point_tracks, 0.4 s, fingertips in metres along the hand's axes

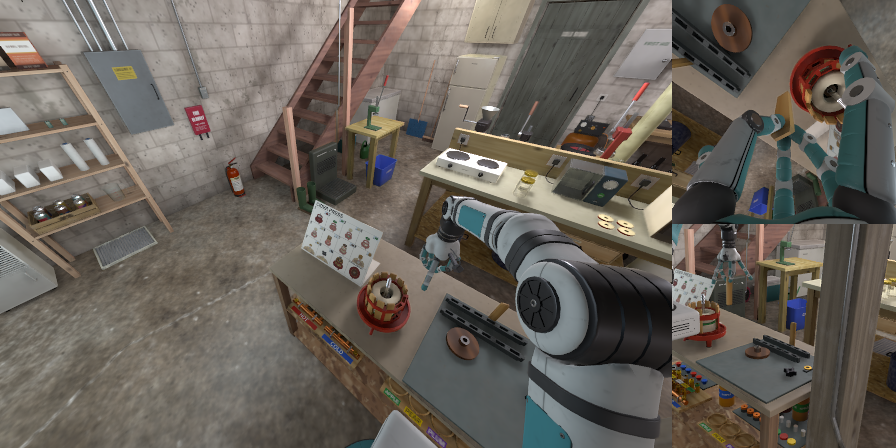R 336 149 776, 0 75 66, -62 -52 59, 8, tips 0 -12 146, 93 -30 143, 7 10 146, -7 9 146, -100 -33 140. Base. Camera 954, 0 -75 -66
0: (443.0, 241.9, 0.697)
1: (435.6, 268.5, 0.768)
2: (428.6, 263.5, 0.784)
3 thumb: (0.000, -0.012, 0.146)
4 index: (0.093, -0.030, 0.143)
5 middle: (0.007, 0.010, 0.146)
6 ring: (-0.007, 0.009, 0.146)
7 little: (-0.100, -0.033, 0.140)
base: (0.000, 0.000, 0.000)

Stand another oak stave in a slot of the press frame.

0: (424.2, 247.6, 0.686)
1: (417.8, 272.9, 0.761)
2: (412.0, 270.4, 0.768)
3 thumb: (0.000, -0.001, 0.140)
4 index: (0.090, -0.029, 0.145)
5 middle: (0.002, 0.002, 0.142)
6 ring: (-0.002, 0.001, 0.141)
